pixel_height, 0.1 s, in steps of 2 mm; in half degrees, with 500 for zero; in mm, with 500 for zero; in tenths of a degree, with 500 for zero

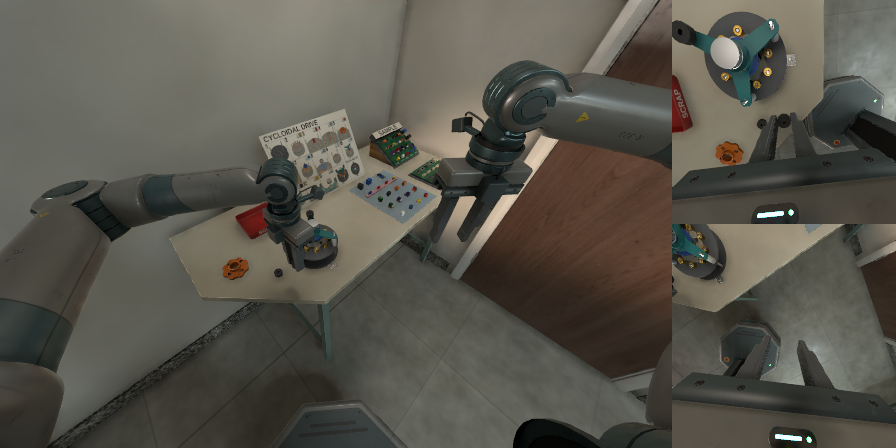R 236 345 318, 0 100 0, 100 0 6, 50. L -109 498 358, 0 100 0, 72 0 -70, 24. Base. Camera 1353, 0 70 71, 100 0 0

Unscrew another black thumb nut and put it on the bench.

R448234504500500500500 L291274407500563500476 B500500500
